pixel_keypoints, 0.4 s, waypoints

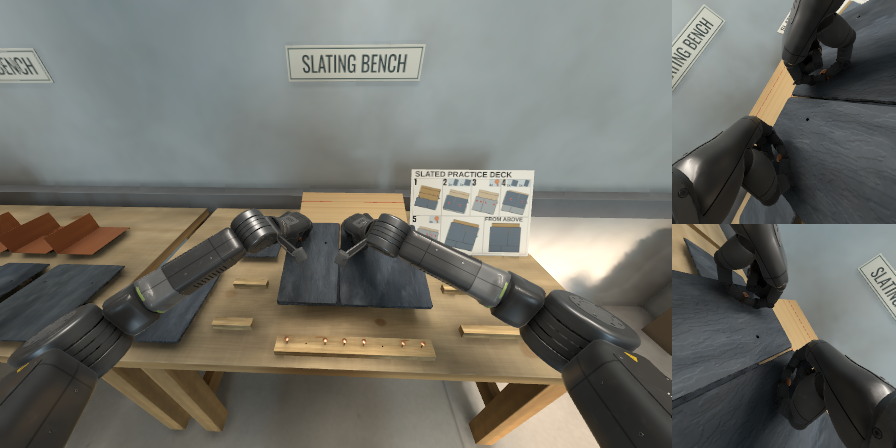R 54 54 662, 8 51 86, -51 -72 47, 0, tips 17 35 106, 19 52 108, 7 43 69, -10 41 61, -21 41 55. L -102 51 667, -3 52 85, -56 70 -45, 0, tips 18 -35 106, 19 -52 108, 6 -44 68, -10 -41 60, -22 -40 55. Base. Head 3 28. Camera 1331, 0 -83 -56

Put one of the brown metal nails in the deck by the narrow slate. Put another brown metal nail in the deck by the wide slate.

R517494501520532496514520505t500491501i498511500m500500502r500500502l500499503 L460492500462530497468518503t500504500i499490500m500500502r500500502l500500502 B500500500
